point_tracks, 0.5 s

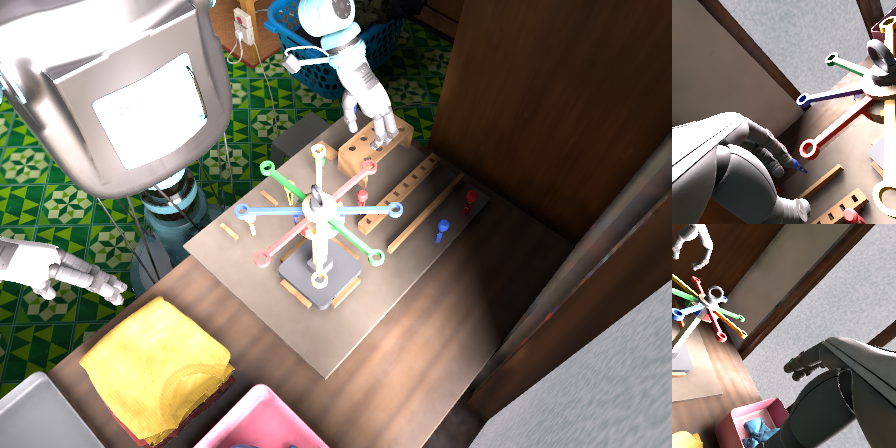R -338 89 688, 32 53 78, 94 -8 -33, 96, tips 15 -12 123, 21 106 124, 4 106 125. L 52 -162 938, -1 53 85, -76 -56 34, 37, tips 14 -21 124, 21 -73 125, 4 -73 125. Base. Camera 991, 2 -53 -85
0: (5.6, 245.0, 0.594)
1: (46.8, 291.7, 0.708)
2: (114.8, 288.8, 0.669)
3: (0.015, -0.012, 0.123)
4: (0.021, 0.106, 0.124)
5: (0.004, 0.106, 0.125)
10: (368.2, 82.6, 0.836)
11: (351.5, 125.1, 0.947)
12: (376.2, 141.1, 0.928)
13: (0.014, -0.021, 0.124)
14: (0.021, -0.073, 0.125)
15: (0.004, -0.073, 0.125)
base: (0.000, 0.000, 0.000)

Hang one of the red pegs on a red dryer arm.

0: (5.3, 245.8, 0.594)
1: (46.4, 292.5, 0.707)
2: (114.5, 289.7, 0.668)
10: (369.0, 132.8, 0.947)
11: (354.2, 165.3, 1.059)
12: (375.8, 180.8, 1.039)
13: (0.015, -0.021, 0.124)
14: (0.021, -0.074, 0.125)
